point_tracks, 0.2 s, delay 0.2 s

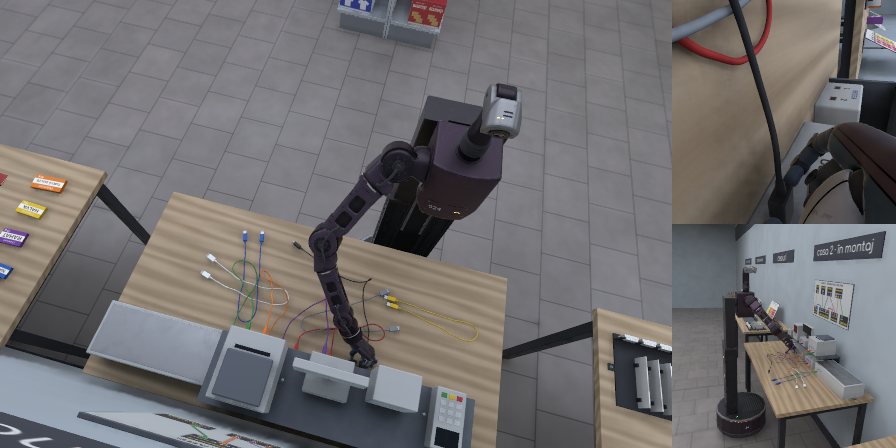R 80 471 1318, -22 92 32, 97 23 0, 16, tips 16 20 90, 15 60 92, 6 37 53, -9 36 47, -19 35 43. Base. Camera 2210, 6 -43 -90
0: (368.3, 335.4, 1.280)
1: (354.1, 364.3, 1.318)
2: (364.6, 366.8, 1.318)
3: (0.016, 0.020, 0.090)
4: (0.015, 0.060, 0.092)
5: (0.006, 0.037, 0.053)
6: (-0.009, 0.036, 0.047)
7: (-0.019, 0.035, 0.043)
base: (0.000, 0.000, 0.000)

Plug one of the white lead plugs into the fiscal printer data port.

0: (373.6, 319.5, 1.245)
1: (358.4, 349.5, 1.284)
2: (370.2, 352.4, 1.283)
3: (0.014, 0.017, 0.090)
4: (0.014, 0.062, 0.091)
5: (0.006, 0.036, 0.062)
6: (-0.009, 0.035, 0.053)
7: (-0.018, 0.033, 0.049)
